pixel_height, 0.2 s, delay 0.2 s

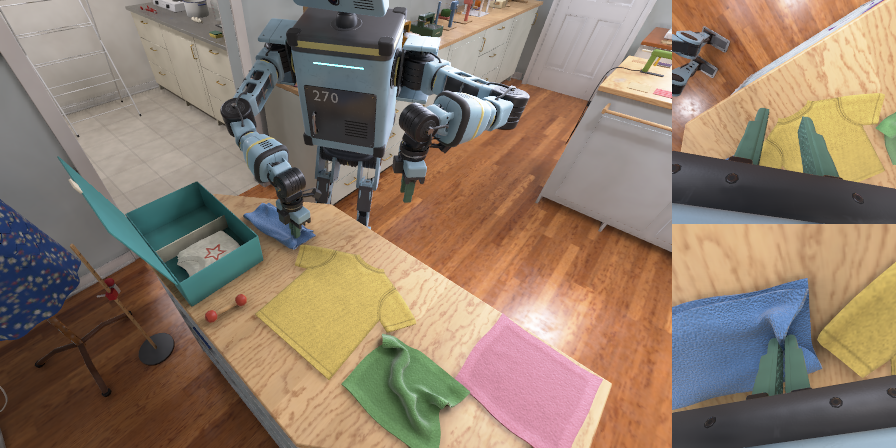R -129 787 758, 0 100 1, 70 1 -71, 5. L 194 577 709, 1 100 0, 5 0 -100, 32. Base. Camera 818, 0 70 71, 100 0 0

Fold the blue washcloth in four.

R295232031500500500533 L405192241 B500500500
